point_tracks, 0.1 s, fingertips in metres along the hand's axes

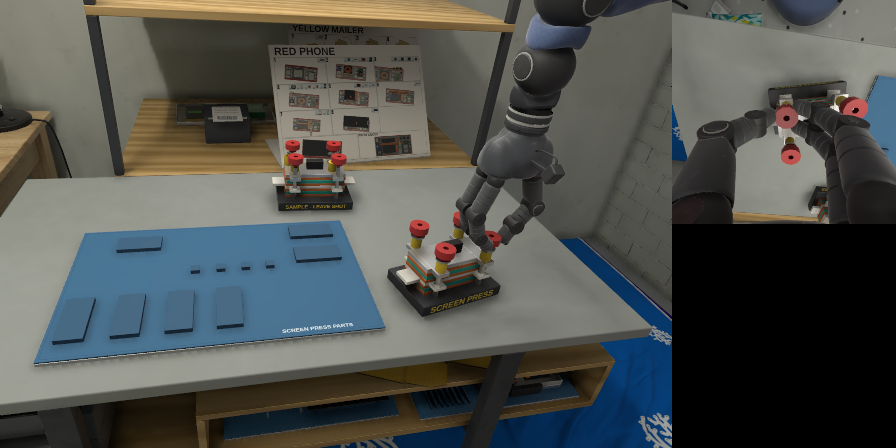R 253 15 776, -8 85 52, -96 8 -28, 18, tips 0 -21 176, 15 20 178, -15 20 178. Base. Camera 522, 7 -85 -52
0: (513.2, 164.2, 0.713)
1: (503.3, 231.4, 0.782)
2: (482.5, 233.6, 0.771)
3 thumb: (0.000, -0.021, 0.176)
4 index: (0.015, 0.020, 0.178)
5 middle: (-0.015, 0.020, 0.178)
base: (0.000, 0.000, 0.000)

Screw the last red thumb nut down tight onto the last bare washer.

0: (513.5, 164.7, 0.713)
1: (500.8, 234.0, 0.775)
2: (485.9, 232.0, 0.777)
3 thumb: (0.000, -0.006, 0.170)
4 index: (0.015, 0.009, 0.174)
5 middle: (-0.015, 0.008, 0.174)
